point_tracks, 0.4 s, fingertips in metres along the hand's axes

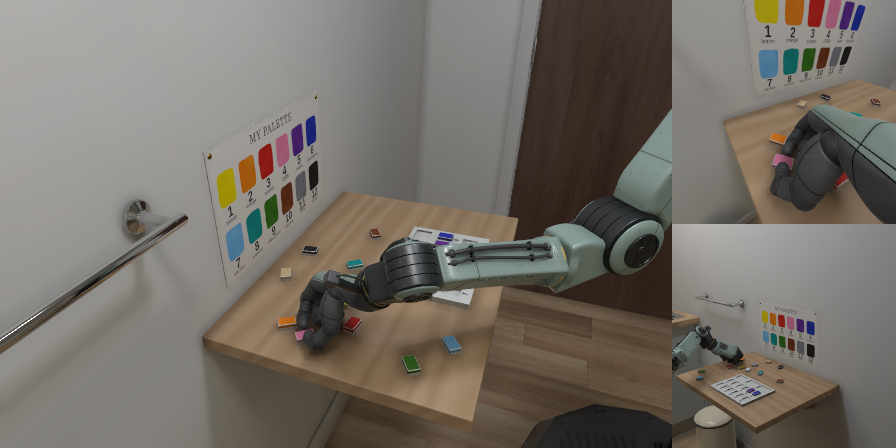R -54 190 830, -48 82 30, -26 -46 85, 6, tips 22 37 129, 24 71 131, 8 52 88, -14 49 78. Base. Camera 1375, -3 -87 -48
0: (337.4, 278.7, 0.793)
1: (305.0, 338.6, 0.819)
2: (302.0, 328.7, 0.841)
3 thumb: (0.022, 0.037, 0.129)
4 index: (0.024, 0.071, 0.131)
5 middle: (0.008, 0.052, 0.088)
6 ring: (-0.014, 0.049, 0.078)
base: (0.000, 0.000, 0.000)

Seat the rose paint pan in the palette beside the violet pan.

0: (337.6, 276.2, 0.791)
1: (304.8, 335.1, 0.819)
2: (302.5, 327.5, 0.836)
3 thumb: (0.023, 0.042, 0.127)
4 index: (0.025, 0.064, 0.128)
5 middle: (0.008, 0.052, 0.081)
6 ring: (-0.014, 0.049, 0.073)
